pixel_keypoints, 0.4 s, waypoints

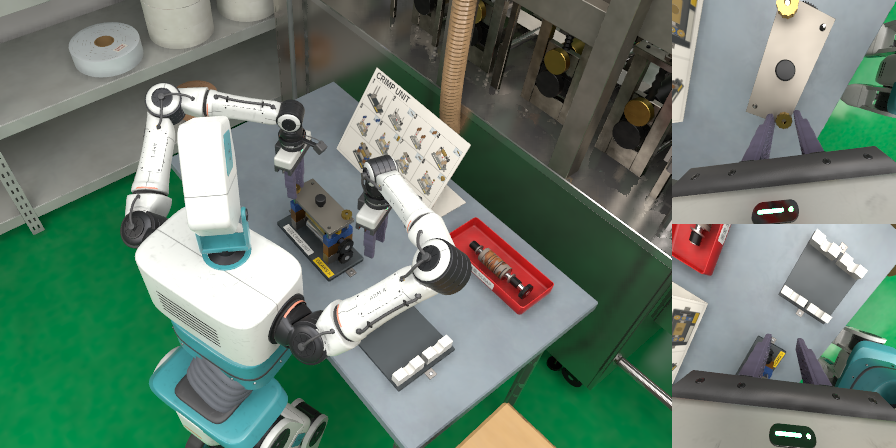R 95 51 1522, 0 64 77, -49 67 -55, 46. L -111 -98 1693, -1 63 77, -38 71 -59, 37. Base. Camera 1422, 0 -64 -77

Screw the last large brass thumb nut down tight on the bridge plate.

R540482500 L457399500458449506460442494 B500500500
